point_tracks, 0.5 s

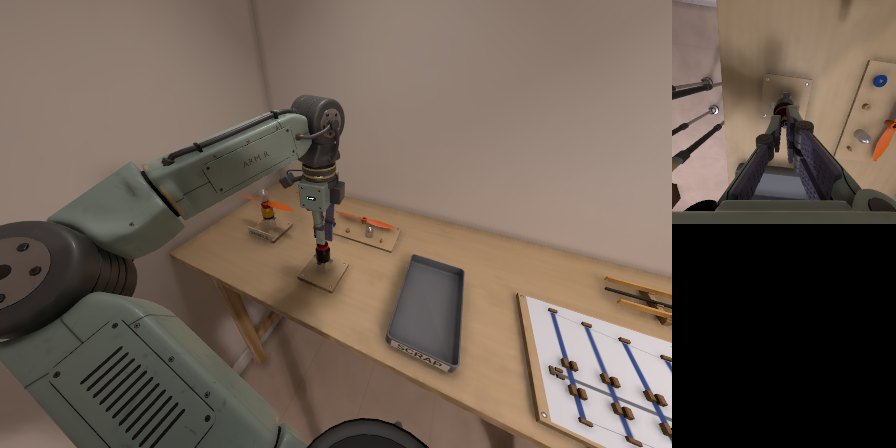R -32 26 514, 0 80 60, 33 -56 76, 6. Base. Head 18 37. Camera 462, 0 -80 -61
0: (319.0, 187.4, 0.442)
1: (319.0, 237.8, 0.504)
2: (323.2, 231.1, 0.524)
base: (0.000, 0.000, 0.000)
head: (0.322, 0.652)

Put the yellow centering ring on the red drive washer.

0: (319.0, 190.6, 0.447)
1: (320.7, 239.6, 0.510)
2: (321.8, 234.0, 0.526)
